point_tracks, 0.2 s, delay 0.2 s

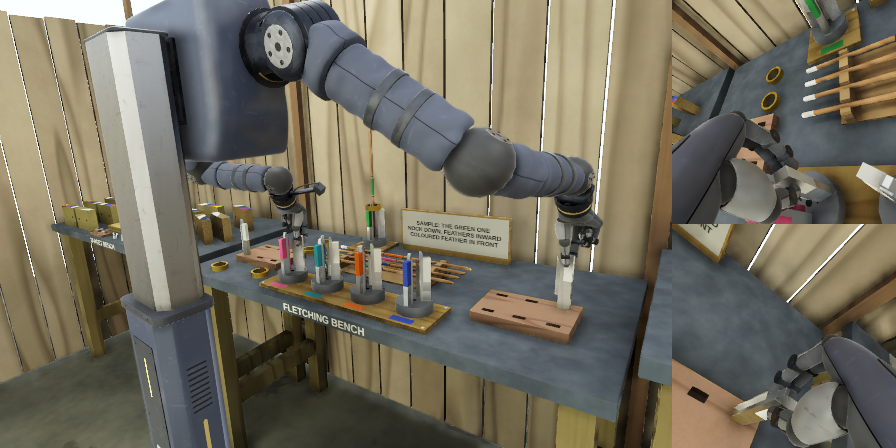R 500 76 912, 6 97 24, 63 -23 74, 6, tips 15 35 124, 23 56 125, 7 56 125, -10 42 56, -22 41 51. L -105 46 1220, 4 96 29, -16 29 -94, 10, tips 14 -34 124, 24 -58 125, 6 -59 125, -10 -43 56, -22 -42 51. Base. Camera 1221, -6 -97 -24
0: (570.4, 203.6, 0.883)
1: (565.2, 259.8, 0.903)
2: (567.9, 256.4, 0.922)
3: (0.015, 0.035, 0.124)
4: (0.023, 0.056, 0.125)
5: (0.007, 0.056, 0.125)
6: (-0.010, 0.042, 0.056)
7: (-0.022, 0.041, 0.051)
10: (295.7, 198.4, 1.185)
11: (297.3, 240.6, 1.206)
12: (299.9, 237.3, 1.234)
13: (0.014, -0.034, 0.124)
14: (0.024, -0.058, 0.125)
15: (0.006, -0.059, 0.125)
16: (-0.010, -0.043, 0.056)
17: (-0.022, -0.042, 0.051)
base: (0.000, 0.000, 0.000)

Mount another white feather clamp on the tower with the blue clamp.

0: (559.6, 185.5, 0.878)
1: (554.6, 241.7, 0.903)
2: (554.7, 238.8, 0.920)
3: (0.018, 0.059, 0.114)
4: (0.021, 0.045, 0.121)
5: (0.006, 0.043, 0.119)
6: (-0.010, 0.042, 0.057)
10: (294.4, 189.0, 1.181)
11: (295.4, 232.2, 1.196)
12: (299.3, 227.8, 1.234)
13: (0.015, -0.028, 0.124)
14: (0.024, -0.065, 0.125)
15: (0.006, -0.065, 0.125)
16: (-0.010, -0.040, 0.061)
17: (-0.021, -0.039, 0.055)
